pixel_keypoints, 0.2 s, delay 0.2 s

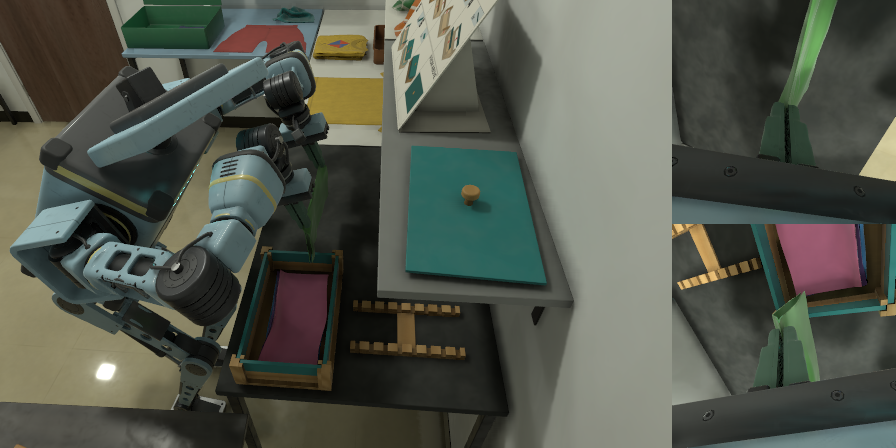R -71 -5 1003, 35 70 62, -93 18 33, 2. L -43 -156 1157, 36 69 63, -92 18 34, 2. Base. Camera 910, -3 -72 -70

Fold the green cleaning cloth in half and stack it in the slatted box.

R446464447474525454466528451 L465370457481430459487428461 B500500500
